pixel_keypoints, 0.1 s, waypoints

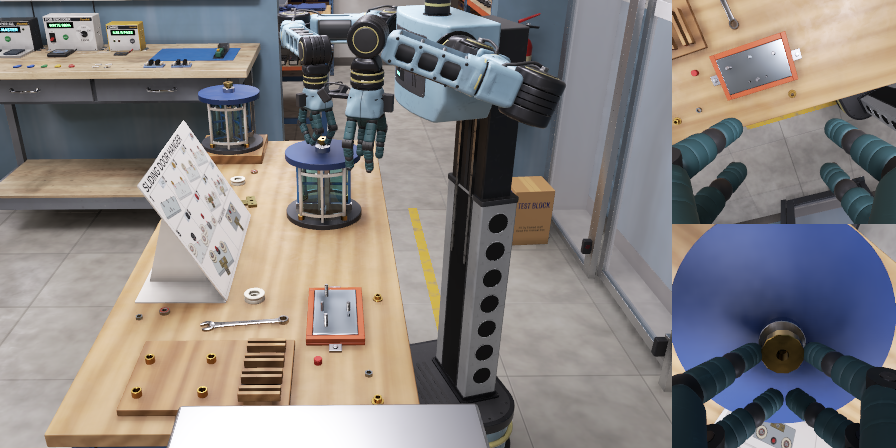R -48 -214 1686, 1 90 44, 56 36 -75, 27, tips 18 -22 131, 19 21 131, -19 9 128, -19 -8 128. L 54 -125 1250, -1 90 44, 30 -42 86, 56, tips 19 36 131, 19 -37 131, -19 -36 131, -19 36 131. Base. Camera 755, -1 -90 -44

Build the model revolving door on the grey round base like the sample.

R482303497473371494494375500t500493500i500507500m500515503r500484503 L530305501533388502521410499t500500500i500500500m500499500r500500500 B500500500
